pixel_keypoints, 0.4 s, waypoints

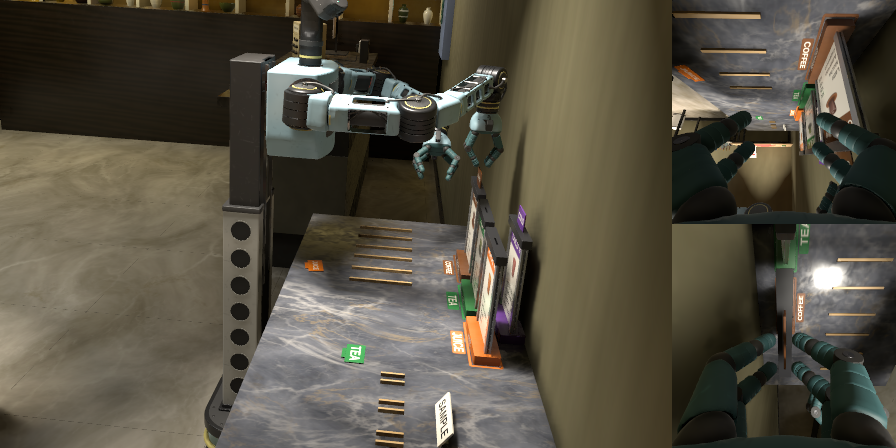R 397 -172 1905, -4 94 33, -99 -7 7, 16, tips 18 -16 131, 19 16 131, -19 16 131, -19 -16 131. L 291 -144 2052, -11 90 -42, 99 8 -8, 63, tips 18 40 124, 19 -40 124, -19 -40 124, -19 40 124. Base. Camera 782, 5 -94 -34

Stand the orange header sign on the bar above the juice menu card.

R651349449655419449638417450t500499500i500500500m500500499r500499500 L599374500610427500584424499t500500500i500500500m500500499r500500499 B500500500
